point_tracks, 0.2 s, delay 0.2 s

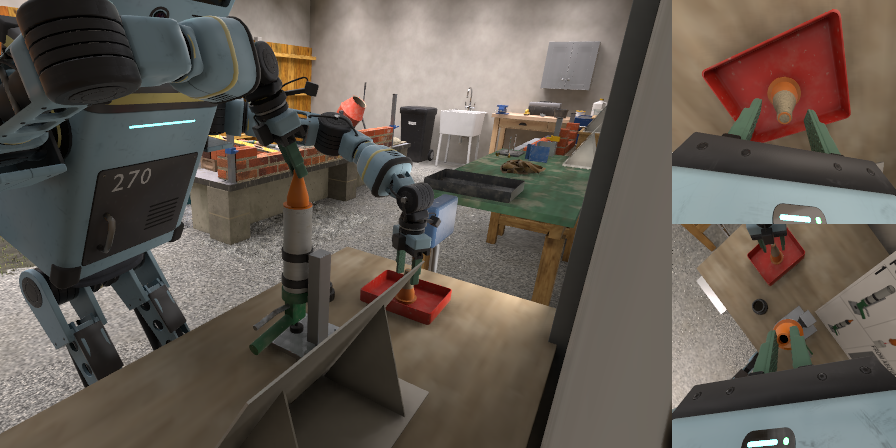R -76 -108 822, 33 79 52, 51 31 -80, 18. L 187 131 1085, -4 94 33, 37 32 -87, 60. Base. Camera 558, 4 -94 -33
0: (272.2, 112.7, 0.760)
1: (292.9, 166.7, 0.837)
2: (301.2, 170.6, 0.807)
10: (410.6, 230.2, 1.045)
11: (414.4, 279.7, 1.050)
12: (398.5, 266.7, 1.120)
base: (0.000, 0.000, 0.000)

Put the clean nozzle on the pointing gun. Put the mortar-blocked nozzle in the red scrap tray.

0: (272.4, 113.7, 0.761)
1: (289.6, 166.1, 0.850)
2: (304.9, 173.3, 0.795)
10: (410.7, 230.0, 1.045)
11: (416.1, 280.9, 1.043)
12: (397.1, 265.4, 1.127)
